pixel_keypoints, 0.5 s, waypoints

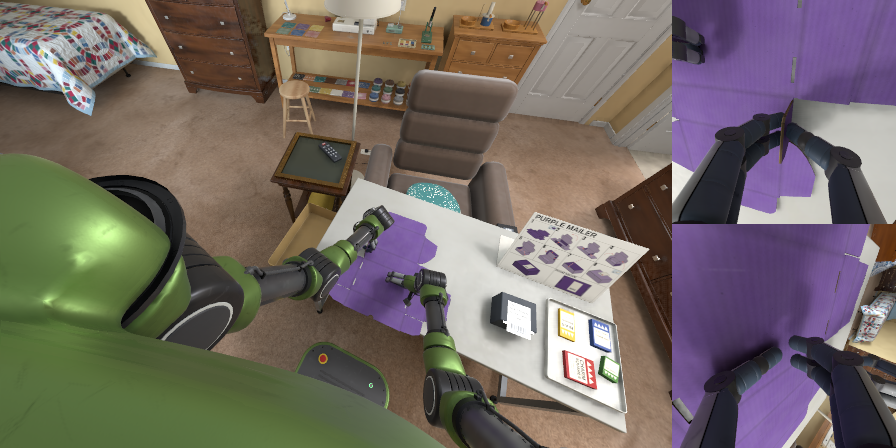R 229 230 1004, -57 3 82, -70 -53 -47, 7, tips 0 -11 144, 12 14 147, -12 14 147. L 132 100 1042, 19 60 78, -88 -25 41, 0, tips 0 9 144, 12 -5 146, -12 -5 146. Base. Camera 1713, 0 -54 -84

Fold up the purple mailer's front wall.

R578590504557587508550579498t500478505i500501500m500501500 L528502469527525475535529468t500510500i500487500m500487500 B500500500
